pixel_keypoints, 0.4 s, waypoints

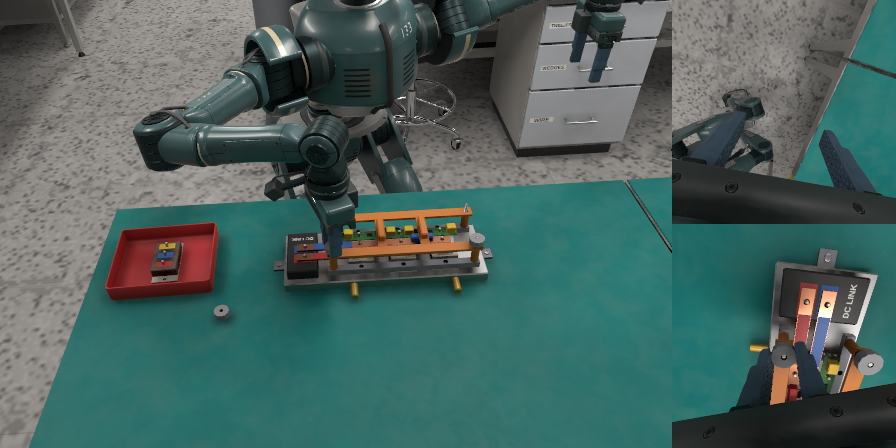R -7 34 990, 5 74 67, -37 -61 70, 24. L 508 -322 1183, 2 75 66, 11 65 -75, 80. Base. Camera 780, -4 -74 -67

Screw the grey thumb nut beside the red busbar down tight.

R491445499503544495487512504 L763176500 B500500500
